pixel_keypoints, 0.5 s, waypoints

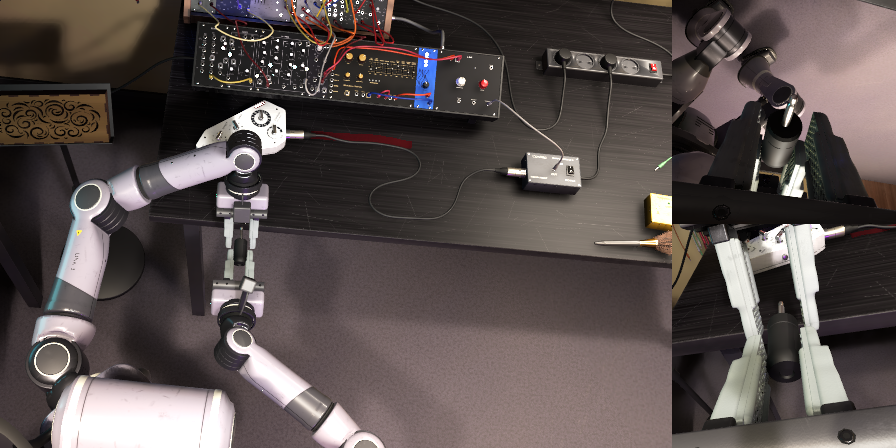R -185 67 1636, -4 -73 68, 99 6 11, 26. L -186 30 1653, -10 77 63, 99 4 11, 35. Camera 2347, 12 -41 -90

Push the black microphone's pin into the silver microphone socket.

R401624500398550501409551499 L407433490435499501377496497
